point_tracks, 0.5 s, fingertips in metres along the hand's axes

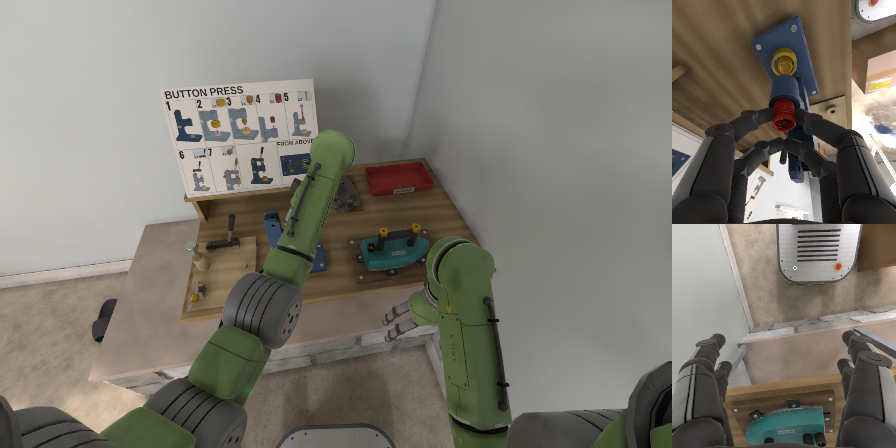R 188 230 611, 0 66 75, -100 2 -2, 126, tips 18 -74 147, 18 74 147, -18 74 147, -18 -74 147. L -104 -7 722, -40 52 76, -27 72 -64, 19, tips 19 17 146, 18 -18 146, -18 -5 142, -18 6 143. Base. Camera 709, 0 -66 -75
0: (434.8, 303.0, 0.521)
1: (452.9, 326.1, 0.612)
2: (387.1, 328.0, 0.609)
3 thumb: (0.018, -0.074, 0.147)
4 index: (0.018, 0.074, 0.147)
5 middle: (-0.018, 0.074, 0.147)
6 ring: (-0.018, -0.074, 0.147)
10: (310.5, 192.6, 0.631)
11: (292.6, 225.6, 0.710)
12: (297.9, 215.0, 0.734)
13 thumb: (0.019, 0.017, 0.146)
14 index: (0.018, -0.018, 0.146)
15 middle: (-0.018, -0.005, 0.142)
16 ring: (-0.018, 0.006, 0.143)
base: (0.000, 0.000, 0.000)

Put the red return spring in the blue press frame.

0: (434.8, 303.1, 0.520)
1: (452.9, 326.1, 0.612)
2: (387.2, 328.1, 0.609)
10: (310.3, 192.8, 0.632)
11: (292.0, 226.7, 0.708)
12: (298.2, 214.2, 0.737)
13 thumb: (0.019, 0.020, 0.147)
14 index: (0.018, -0.022, 0.147)
15 middle: (-0.018, -0.008, 0.143)
16 ring: (-0.018, 0.009, 0.143)
